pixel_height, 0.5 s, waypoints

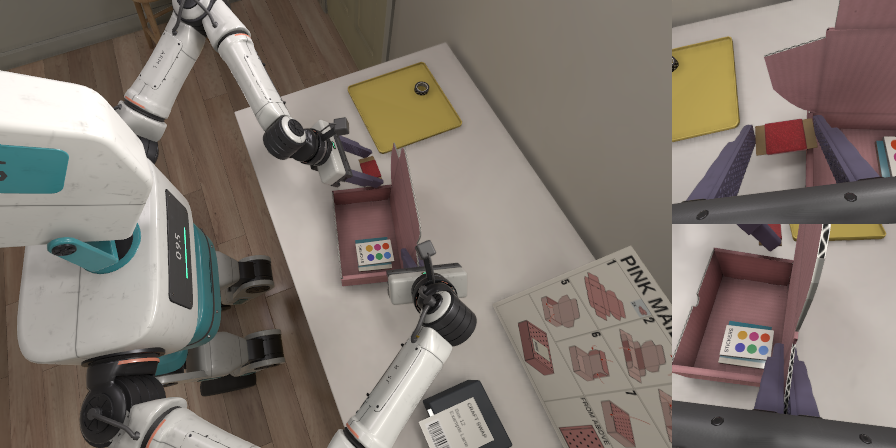R 123 754 234, -6 79 61, 99 0 10, 2. L 52 754 447, 65 74 19, 28 0 -96, 72. Base. Camera 863, -4 93 38, 100 4 0

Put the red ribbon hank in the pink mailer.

R407254108500500500498 L371223100499518500497
